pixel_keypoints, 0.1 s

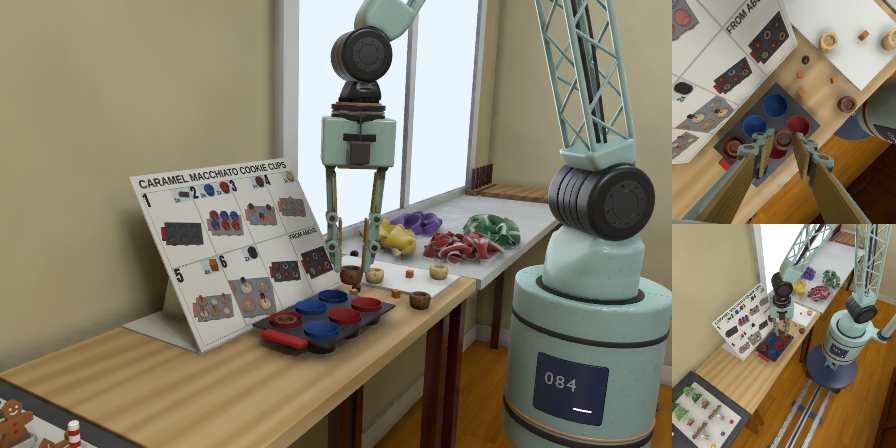R 28 57 1011, -4 97 22, 100 2 7, 37. Base. Camera 397, 2 -98 -21

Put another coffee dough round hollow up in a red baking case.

R513458468495562468525562468
